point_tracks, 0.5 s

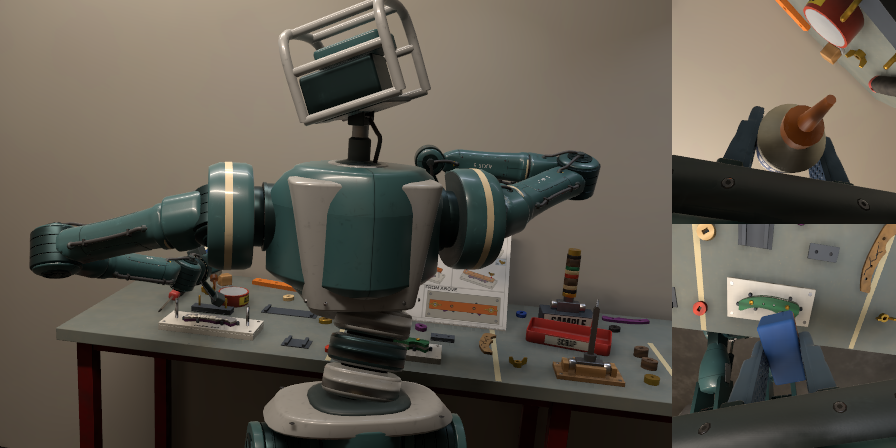R 187 68 1460, -5 97 22, 98 1 19, 30. L -292 90 1627, 15 -8 98, -91 37 17, 39. Base. Camera 1388, 5 -98 -21
0: (424.9, 200.1, 1.434)
1: (409.5, 254.0, 1.455)
2: (431.2, 254.0, 1.465)
10: (197.7, 267.2, 1.509)
11: (204.5, 264.3, 1.632)
12: (226.0, 255.5, 1.622)
base: (0.000, 0.000, 0.000)

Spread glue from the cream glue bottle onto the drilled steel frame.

0: (425.0, 200.1, 1.434)
1: (411.4, 254.0, 1.456)
2: (429.4, 254.0, 1.464)
10: (229.5, 259.6, 1.512)
11: (241.9, 274.1, 1.627)
12: (249.5, 252.3, 1.631)
